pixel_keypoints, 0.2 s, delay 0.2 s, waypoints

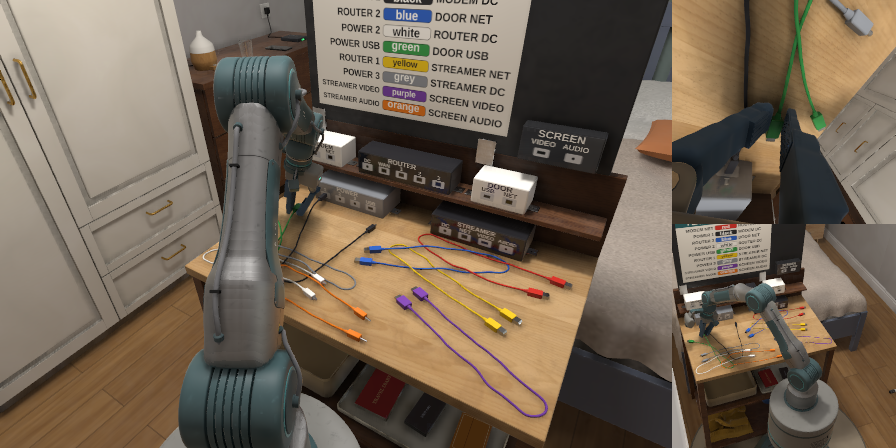R -114 -42 1167, -16 72 67, -92 -35 15, 16. Base. Camera 645, -5 -83 -56

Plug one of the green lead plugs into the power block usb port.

R466414491465472492456467490 B500500500
